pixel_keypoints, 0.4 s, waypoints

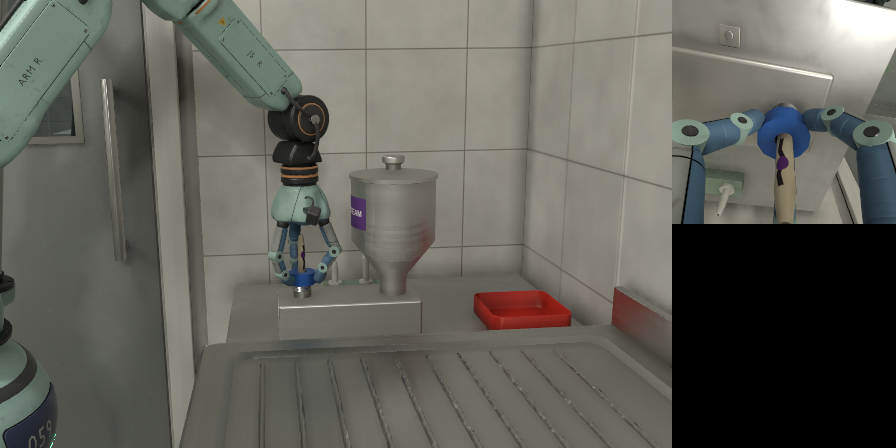R -55 82 1126, 1 98 21, -97 -4 25, 37, tips 0 -27 145, 23 13 146, -22 14 145. Base. Camera 412, -1 -98 -21

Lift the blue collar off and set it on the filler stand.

R464459499478569501453567497t500516494i481489489m519489490 B500500500
